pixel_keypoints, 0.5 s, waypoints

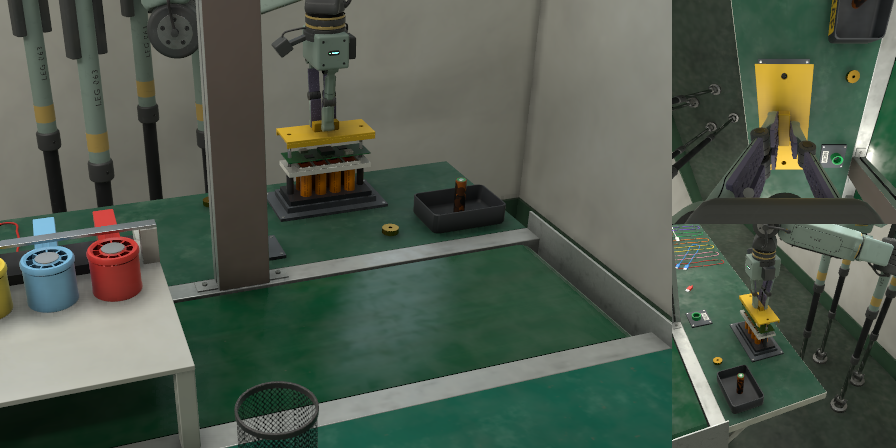R -18 -174 1421, -1 89 45, 33 43 -84, 13. Camera 633, 1 -89 -45

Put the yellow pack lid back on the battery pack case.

R488260509485360507492369510
